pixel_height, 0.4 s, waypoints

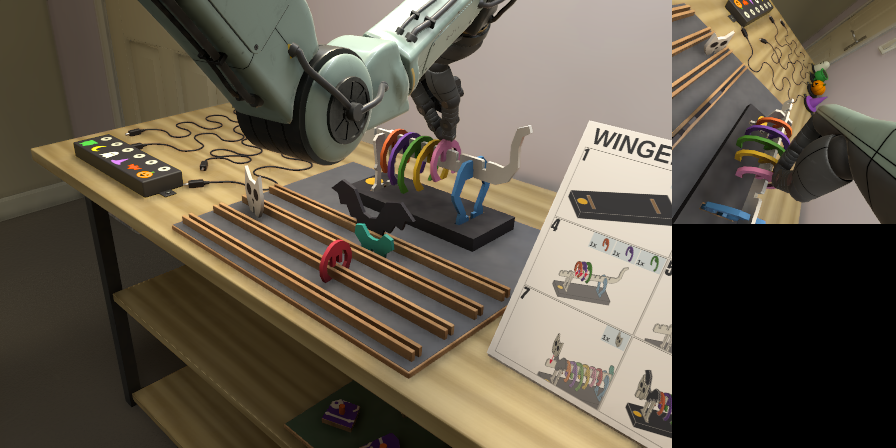R 161 303 933, 30 95 9, -55 9 83, 0, tips 20 48 148, 23 61 150, 8 53 88, -13 49 79. Base. Camera 464, 0 44 90, 100 1 0

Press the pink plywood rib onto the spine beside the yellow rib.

R443145135500500500500t501505498i501494498m500500497r500500497 B500500500
